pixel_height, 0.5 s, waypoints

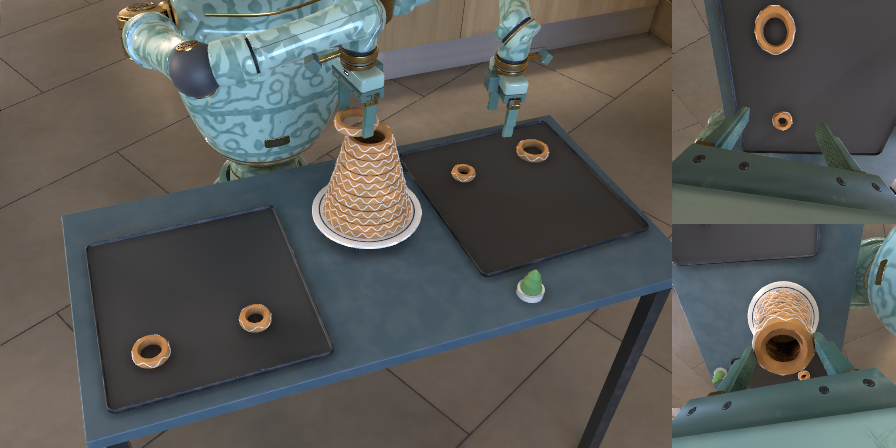R 41 812 1168, -1 100 0, -48 -1 88, 77. L 361 936 1353, -1 100 0, 16 0 -99, 92. Base. Camera 1084, 0 68 73, 100 0 0

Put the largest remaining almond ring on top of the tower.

R369119265500500499493 L526130079499500500500 B500500500
